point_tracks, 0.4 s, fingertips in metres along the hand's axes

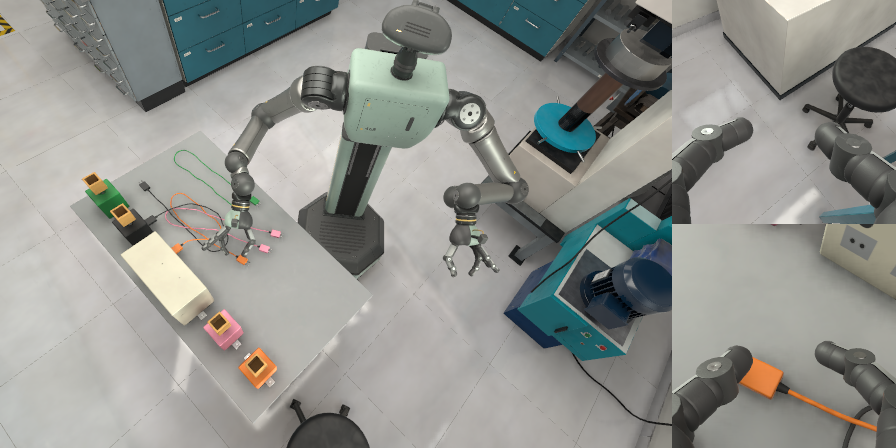R -347 95 1207, -16 97 16, -97 -12 -20, 40, tips 0 -30 145, 23 99 132, 0 28 147, -23 102 130. L 392 146 1080, -1 99 13, -98 2 -17, 39, tips 0 29 145, 23 -98 133, 0 -27 146, -23 -102 129. Base. Camera 1220, 14 -45 -88
0: (238.3, 216.5, 1.188)
1: (243.3, 251.4, 1.213)
2: (225.5, 249.6, 1.202)
3 thumb: (0.000, -0.030, 0.145)
4 index: (0.023, 0.099, 0.132)
5 middle: (0.000, 0.028, 0.147)
6 ring: (-0.023, 0.102, 0.130)
10: (464.1, 231.8, 1.064)
11: (453.1, 270.6, 1.075)
12: (470.7, 269.9, 1.085)
13 thumb: (0.000, 0.029, 0.145)
14 index: (0.023, -0.098, 0.133)
15 middle: (0.000, -0.027, 0.146)
16 ring: (-0.023, -0.102, 0.129)
base: (0.000, 0.000, 0.000)

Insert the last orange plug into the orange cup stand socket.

0: (229.9, 217.8, 1.187)
1: (244.1, 250.2, 1.219)
2: (226.5, 253.4, 1.200)
3 thumb: (0.000, -0.029, 0.145)
4 index: (0.023, 0.103, 0.129)
6 ring: (-0.023, 0.103, 0.129)
10: (464.1, 231.9, 1.064)
11: (453.0, 270.7, 1.075)
12: (470.8, 269.9, 1.085)
13 thumb: (0.000, 0.030, 0.145)
14 index: (0.023, -0.102, 0.129)
15 middle: (0.000, -0.028, 0.146)
